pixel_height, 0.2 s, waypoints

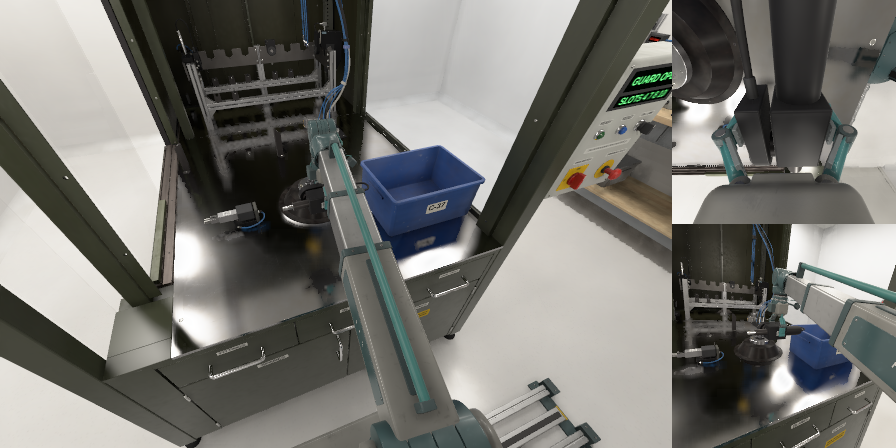R -40 582 737, -1 100 0, 37 1 -93, 82. Camera 801, 0 69 73, 100 0 0

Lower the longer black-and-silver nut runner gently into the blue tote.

R342187238500500499487
